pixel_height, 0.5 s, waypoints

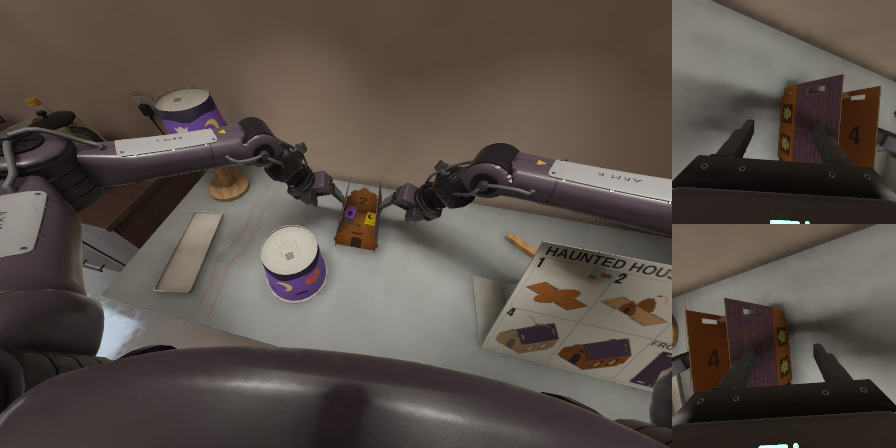R 174 503 403, -31 86 40, 89 41 -19, 80. L -26 503 446, 44 86 25, 89 -41 -19, 80. Base. Camera 616, 0 81 58, 100 0 0

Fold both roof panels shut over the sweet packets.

R384211100500500500500 L336203100500500500501 B500500500
